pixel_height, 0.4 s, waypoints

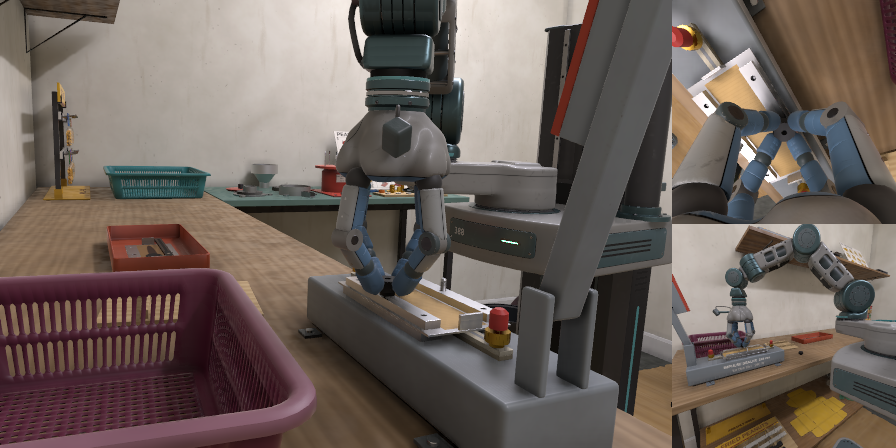R 56 131 537, 0 100 0, -64 0 77, 18, tips 0 -19 156, 19 0 156, 0 18 156, -18 0 157. Camera 230, 1 15 99, 100 -3 0

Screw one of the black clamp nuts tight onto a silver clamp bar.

R387274099500578500485t500510495i485499493m500485492r516499491
